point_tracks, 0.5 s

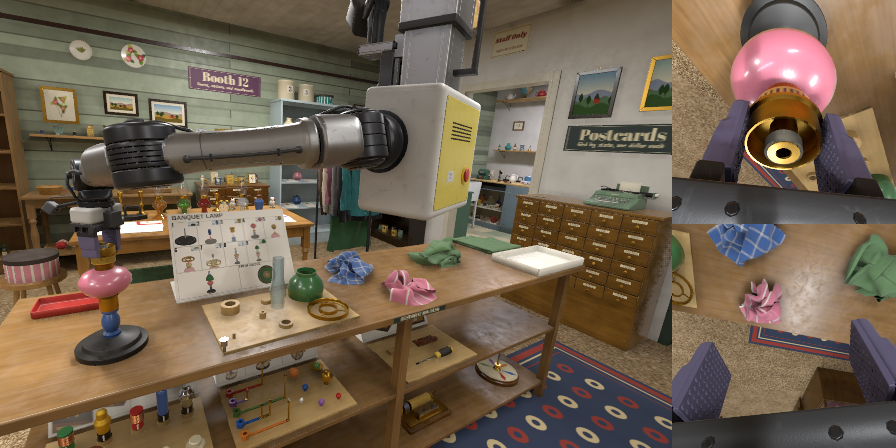R 188 -369 1352, -6 97 23, 58 -15 80, 94. L -553 58 785, -5 97 23, 12 -22 97, 52. Base. Camera 524, 6 -97 -23
0: (383.8, 101.3, 1.325)
1: (374.3, 131.4, 1.307)
2: (387.5, 133.3, 1.398)
10: (94.9, 197.2, 0.757)
11: (112.2, 243.3, 0.819)
12: (88.0, 252.1, 0.750)
base: (0.000, 0.000, 0.000)

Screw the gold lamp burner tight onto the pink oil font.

0: (384.2, 101.0, 1.326)
1: (374.7, 131.2, 1.308)
2: (388.0, 133.0, 1.398)
10: (97.7, 206.2, 0.763)
11: (114.4, 252.0, 0.820)
12: (91.2, 259.9, 0.761)
